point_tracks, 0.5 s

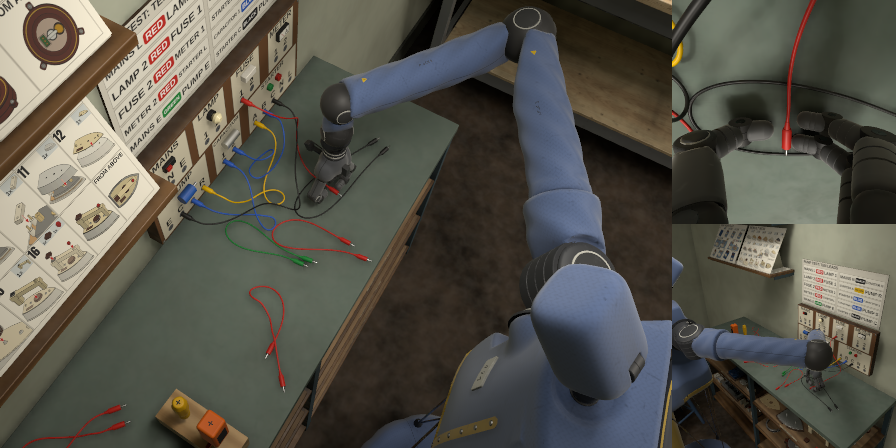R -19 -92 1751, -8 48 87, 63 -65 42, 23, tips 0 -24 158, 15 24 159, -15 20 159. Base. Camera 1489, 7 -48 -87
0: (331.4, 164.0, 1.646)
1: (323.0, 194.0, 1.742)
2: (333.1, 183.9, 1.760)
3: (0.000, -0.024, 0.158)
4: (0.015, 0.024, 0.159)
5: (-0.015, 0.020, 0.159)
base: (0.000, 0.000, 0.000)

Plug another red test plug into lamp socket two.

0: (332.5, 165.8, 1.650)
1: (324.0, 195.6, 1.746)
2: (334.0, 185.7, 1.764)
3: (0.000, -0.023, 0.158)
4: (0.015, 0.022, 0.160)
5: (-0.015, 0.022, 0.160)
